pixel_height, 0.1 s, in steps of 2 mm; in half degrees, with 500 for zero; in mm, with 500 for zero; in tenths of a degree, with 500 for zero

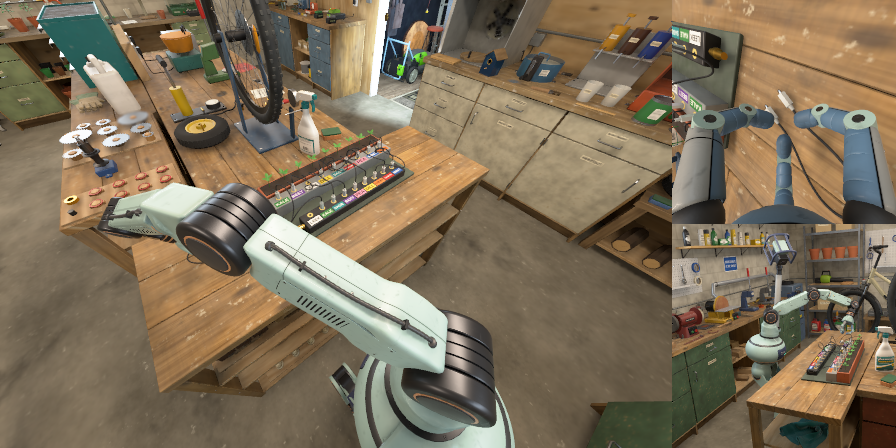R -310 569 368, 56 80 23, -73 61 -31, 25, tips 0 -21 132, 18 10 133, -18 10 132. Base. Camera 1510, 0 78 63, 100 0 0

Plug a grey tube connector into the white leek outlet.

R233247466500500501501i501501500m499501500 B500500500
